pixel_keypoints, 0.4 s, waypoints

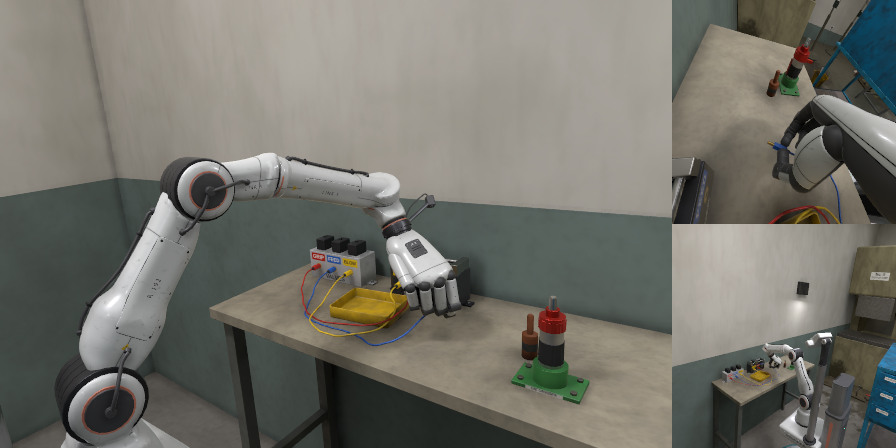R 227 195 1007, 24 89 39, 37 29 -89, 0, tips 25 51 155, 26 78 157, 9 62 97, -14 58 86, -30 57 78. Base. Camera 1355, -8 -97 -24

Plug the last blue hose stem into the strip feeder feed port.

R592552548591612557600619557t502512494i502489494m500501499r500500500l500501499 B500500500
